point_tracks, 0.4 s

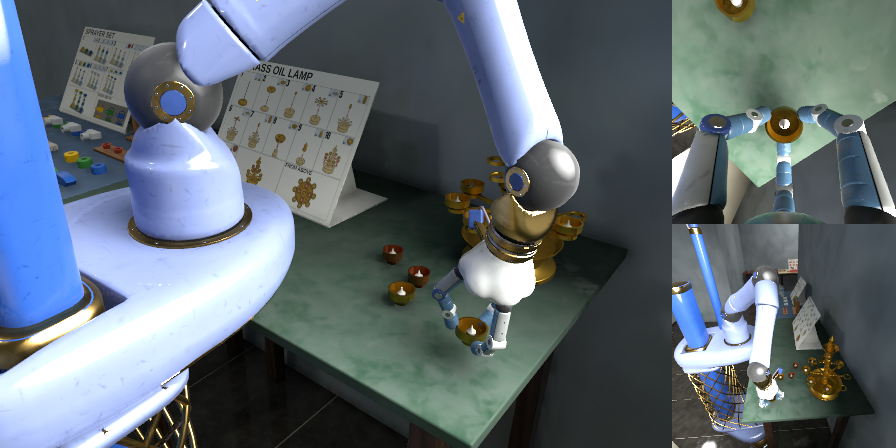R 181 138 743, -13 75 65, 92 34 -21, 36, tips 0 -25 146, 22 13 146, -24 14 146. Base. Camera 500, 0 -90 -44
0: (499.8, 263.3, 0.665)
1: (450.7, 318.9, 0.749)
2: (491.7, 334.8, 0.737)
3: (0.000, -0.025, 0.146)
4: (0.022, 0.013, 0.146)
5: (-0.024, 0.014, 0.146)
base: (0.000, 0.000, 0.000)

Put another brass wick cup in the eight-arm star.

0: (546.4, 201.8, 0.671)
1: (498.0, 265.0, 0.754)
2: (527.9, 276.4, 0.744)
3: (0.000, -0.012, 0.141)
4: (0.005, 0.003, 0.138)
5: (-0.007, 0.004, 0.138)
